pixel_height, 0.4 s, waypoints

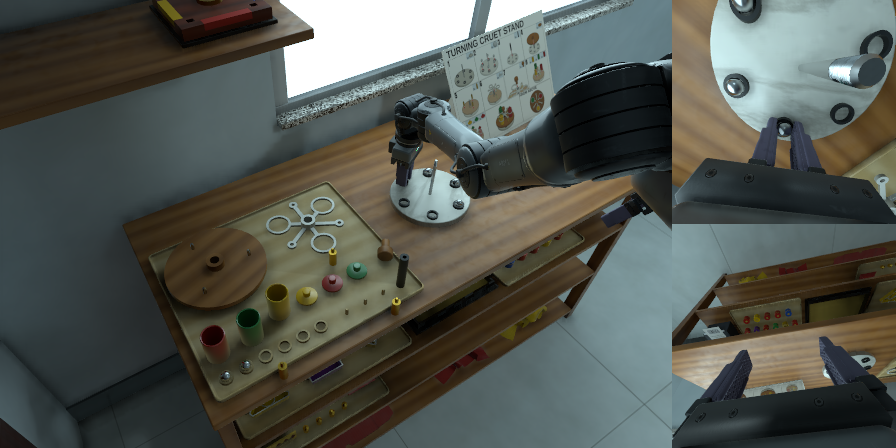R 631 779 767, -23 91 35, -84 0 -54, 94. L 179 885 995, 0 100 1, -48 1 -88, 22. Base. Camera 923, 0 73 68, 100 0 0

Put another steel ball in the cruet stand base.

R624210144 L403175043500500500509 B500500500
